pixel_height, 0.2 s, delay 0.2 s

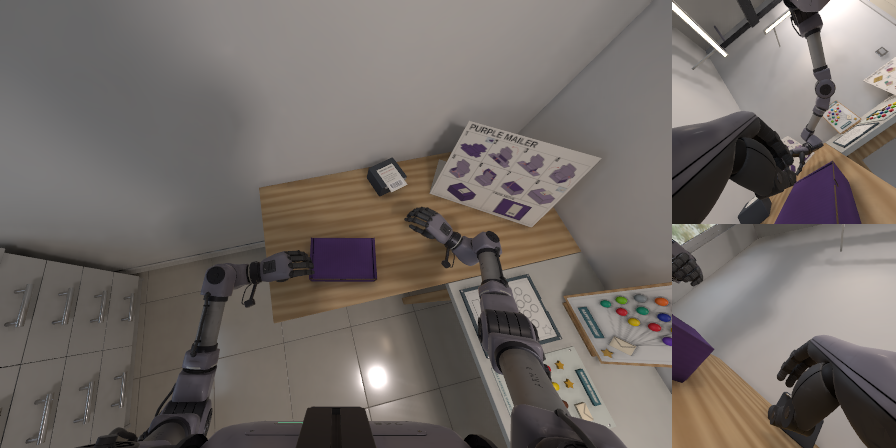R 278 775 306, -66 57 49, -45 -82 35, 34, tips 15 22 124, 23 71 125, 5 71 126, -13 72 122, -33 72 110. L -86 697 114, 76 63 13, -62 78 -11, 7, tips 15 -36 124, 21 -58 125, 5 -58 126, -12 -59 121, -31 -60 110. Base. Head 0 69. Camera 856, 0 93 36, 100 0 0

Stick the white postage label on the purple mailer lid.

R409222079500500499499t500500500i500500500m500500500r500500500l500499500 L307270158500500500502t500501501i500499500m500500500r500501500l500500500 B513499500 E500500
